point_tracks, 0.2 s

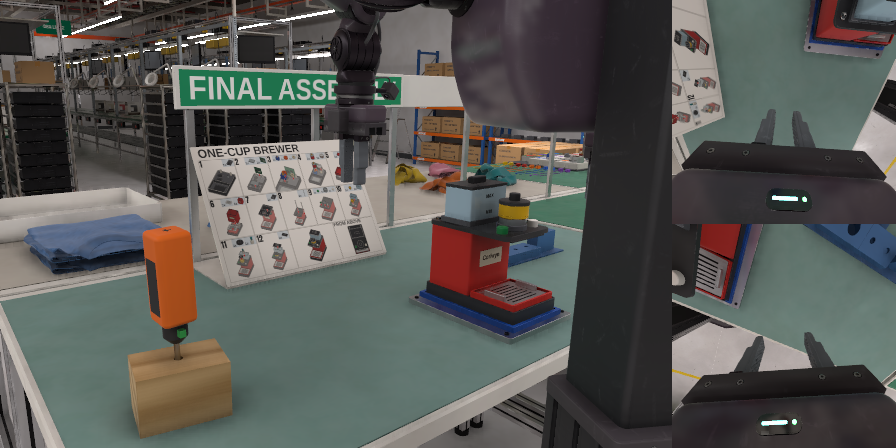R 474 -53 1013, -1 97 23, 38 -21 90, 58. L 29 -82 939, -1 97 23, 61 19 -77, 24. Base. Camera 374, 1 -97 -23
0: (598.7, 128.9, 0.986)
1: (591.8, 198.0, 0.978)
2: (590.2, 191.3, 1.048)
10: (353.5, 104.0, 0.912)
11: (360.3, 177.1, 0.923)
12: (344.1, 173.9, 0.956)
base: (0.000, 0.000, 0.000)

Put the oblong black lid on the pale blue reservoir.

done
